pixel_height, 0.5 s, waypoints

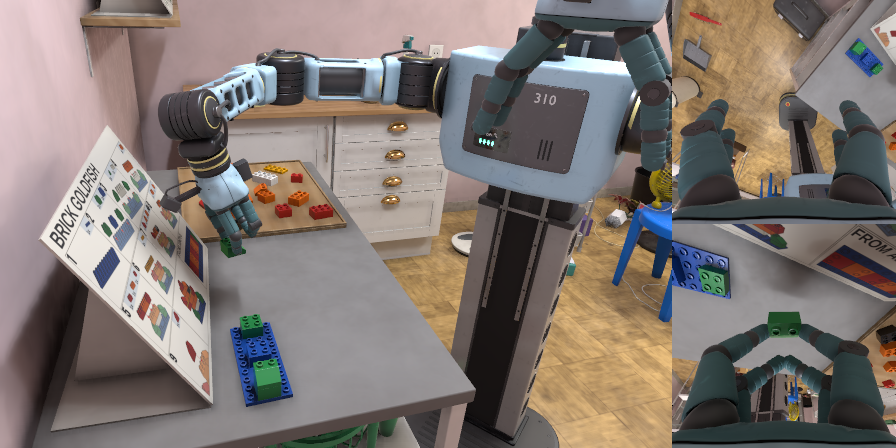R -142 392 722, 25 95 17, -57 0 82, 25, tips 19 -20 130, 19 21 131, -19 6 125, -19 -5 126. L 197 105 399, 0 100 0, -80 0 60, 112, tips 19 66 131, 19 -66 131, -19 -66 131, -19 66 131. Base. Camera 511, 2 45 89, 100 -4 0

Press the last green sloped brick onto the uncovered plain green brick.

R245262101499407500486t500521492i500468484m500486492r500514492 L567129406500500500500 B500500500
